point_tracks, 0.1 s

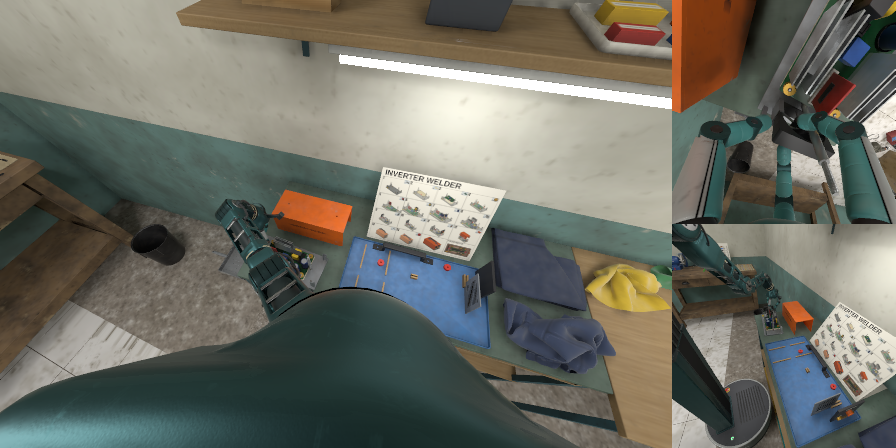R -293 43 874, -8 55 83, -38 75 -54, 37, tips 0 -26 151, 23 14 152, -23 14 151. Base. Camera 843, 0 -54 -84
0: (252.8, 216.2, 0.774)
1: (263.8, 228.5, 0.889)
2: (255.7, 239.8, 0.858)
3: (0.000, -0.026, 0.151)
4: (0.023, 0.014, 0.152)
5: (-0.023, 0.014, 0.151)
base: (0.000, 0.000, 0.000)

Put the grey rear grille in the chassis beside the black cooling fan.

0: (252.8, 216.1, 0.774)
1: (264.1, 227.9, 0.890)
2: (255.3, 240.0, 0.857)
3: (0.000, -0.029, 0.152)
4: (0.024, 0.015, 0.153)
5: (-0.025, 0.014, 0.152)
